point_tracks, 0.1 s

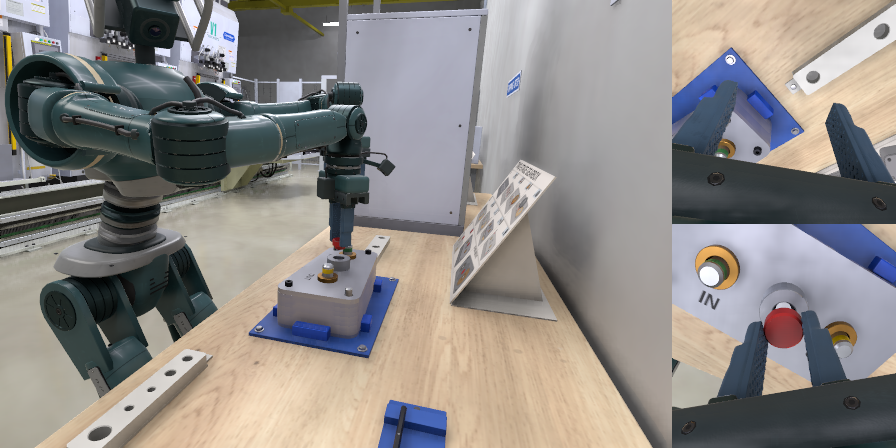R 8 25 757, -4 97 24, 47 23 -85, 28. L 19 -89 969, -3 97 23, 92 -7 40, 70. Base. Camera 338, 3 -97 -24
0: (342.1, 172.6, 0.728)
1: (333.3, 233.3, 0.777)
2: (345.7, 239.9, 0.736)
10: (344.7, 135.0, 0.941)
11: (359.7, 185.5, 0.986)
12: (325.6, 186.6, 0.951)
base: (0.000, 0.000, 0.000)

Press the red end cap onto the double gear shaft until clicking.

0: (341.5, 176.5, 0.729)
1: (336.3, 238.8, 0.767)
2: (341.4, 241.6, 0.750)
10: (344.7, 135.0, 0.941)
11: (359.7, 185.5, 0.987)
12: (325.6, 186.6, 0.951)
